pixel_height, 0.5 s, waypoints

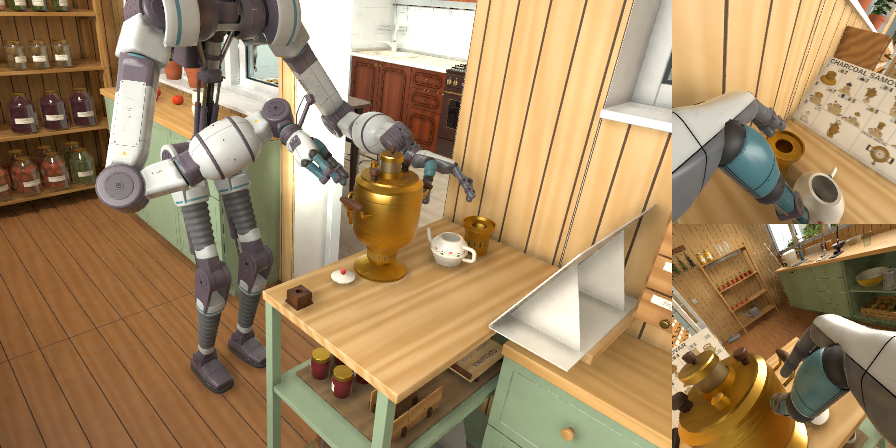R 35 445 1214, 81 57 -12, -14 0 -99, 14, tips 21 34 153, 23 83 155, 9 54 93. L 362 551 1376, 15 68 -72, -99 9 -13, 116, tips 21 10 153, 34 -126 155, 9 -126 154. Base. Camera 708, 2 43 90, 100 -5 0

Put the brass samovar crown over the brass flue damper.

R324239105500530500499t500499500i500500500m500500500 L461219078481442504499t501499500i500500500m500501500 B500500500
